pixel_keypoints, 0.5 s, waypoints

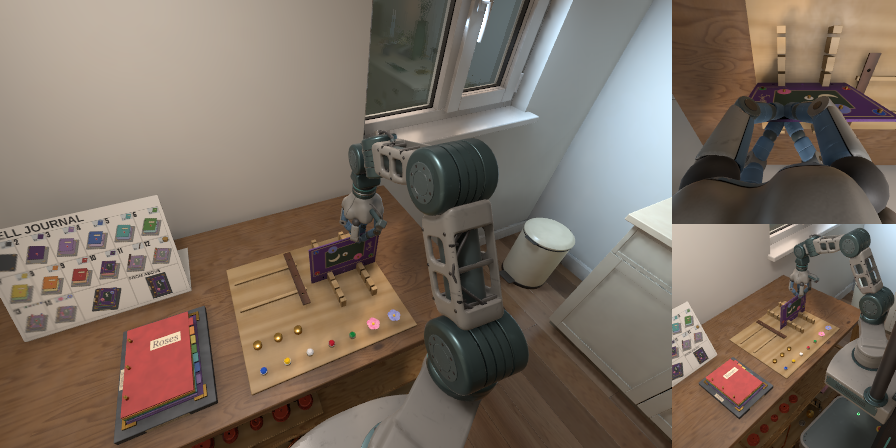R 68 32 882, -1 70 71, -93 -27 26, 4, tips 0 -11 156, 11 0 156, 0 12 156, -12 0 157. Base. Camera 794, 0 -73 -69

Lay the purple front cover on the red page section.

R514460455514510461509508458t500523485i467500475m500466475r534500474 B500500500
